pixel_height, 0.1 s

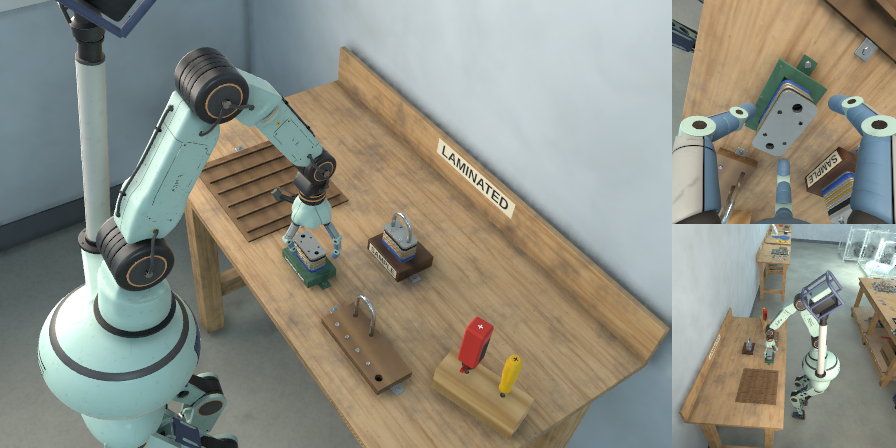R 3 1244 1151, 0 100 0, 83 0 55, 98, tips 0 -44 147, 54 32 147, -56 31 147. Base. Camera 1317, 4 71 70, 100 -5 0

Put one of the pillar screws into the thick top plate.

R309242073500500500505t500496500i502501500m498501500 B500500500
